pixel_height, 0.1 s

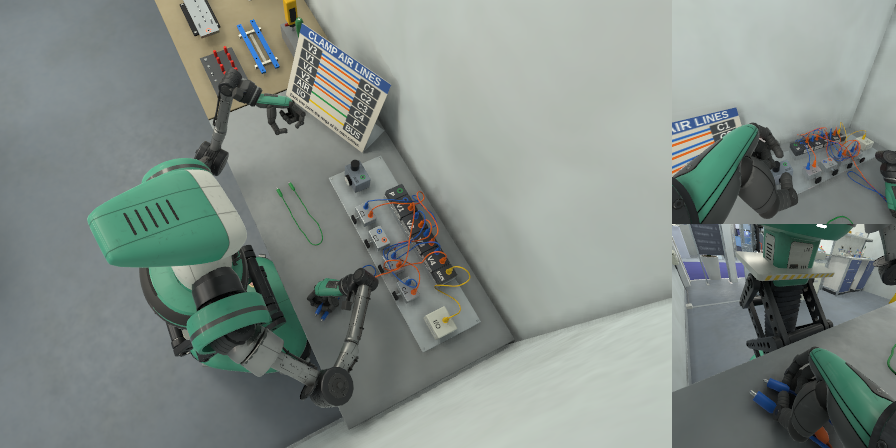R -49 1429 263, -21 87 -45, -91 -1 42, 0, tips 18 35 105, 19 57 108, 6 44 63, -10 42 56, -22 42 51. L -126 1101 730, 37 71 -60, -92 20 -34, 12, tips 17 -28 106, 17 -67 108, 7 -44 74, -10 -40 66, -21 -39 59. Base. Camera 1425, 0 93 37, 100 0 0

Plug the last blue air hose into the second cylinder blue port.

R319308000500500500499t502516492i502483489m500501499r500500500l500500500 L292131324500500500499i500500500m500500500r500500500l501499500 B500500500
